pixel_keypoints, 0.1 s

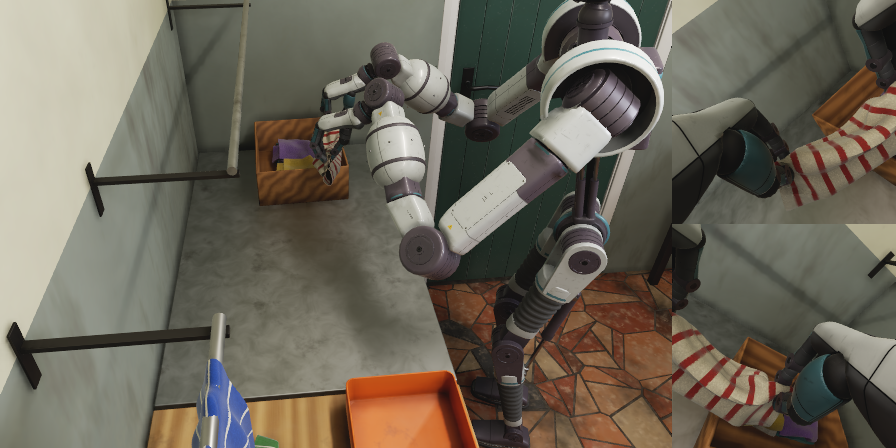R -8 -323 1835, -18 75 64, -98 -18 -7, 0, tips 22 47 153, 34 65 155, 6 57 153. L -20 -199 1673, -17 78 61, 97 23 -2, 0, tips 23 -52 152, 30 -75 154, 6 -69 154. Base. Camera 1913, -1 -80 -60

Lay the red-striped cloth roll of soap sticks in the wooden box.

R500290512497341512490340512t503529488i495479490m501493496 L498334514495390513487387513t502475489i499516494m500508496 B500500500
